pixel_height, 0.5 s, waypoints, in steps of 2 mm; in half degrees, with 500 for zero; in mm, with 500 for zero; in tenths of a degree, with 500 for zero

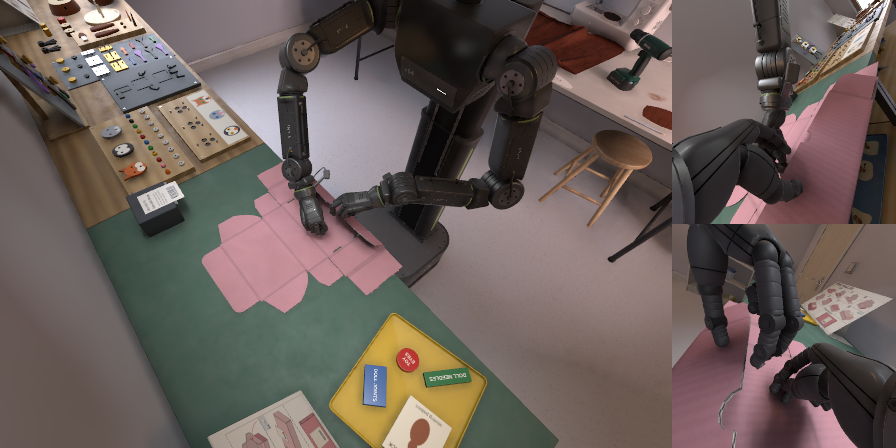R -11 838 545, 25 96 -12, 20 -18 -96, 0, tips 13 52 99, 21 38 102, 4 35 99, -8 35 50, -18 34 45. L 46 791 579, -38 93 -1, 93 38 3, 33, tips 12 -17 105, 20 -63 106, 5 -63 105, -8 -34 56, -18 -33 50. Base. Camera 1629, 3 83 56, 100 -4 0

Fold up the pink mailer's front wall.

R322230393500500500500t503511491i496492497m500495500r500501498l500501498 L367214423499491508497t497497499i500499500m500501500r500499500l501500500 B500500500
